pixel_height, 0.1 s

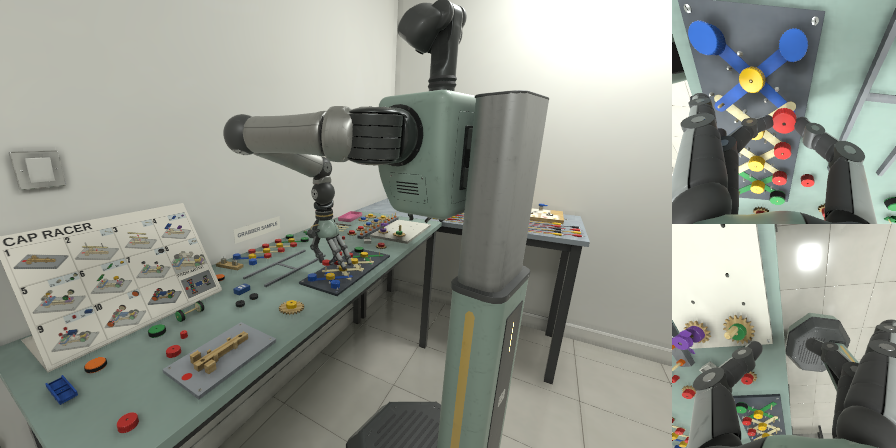R 366 348 1332, -1 100 0, 83 1 -55, 51, tips 0 -35 145, 23 100 131, 0 33 147, -23 102 129. L -37 406 997, 3 100 -2, -83 4 55, 22, tips 0 21 144, 23 -87 142, 0 -19 146, -23 -78 145. Base. Camera 460, 0 27 96, 100 1 0

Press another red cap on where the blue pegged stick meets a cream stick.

R418217112500500500501t500500499i500502498m500500500r500499501 L325259052500500500485t500468483i500498498m500546469r500500500 B500500500
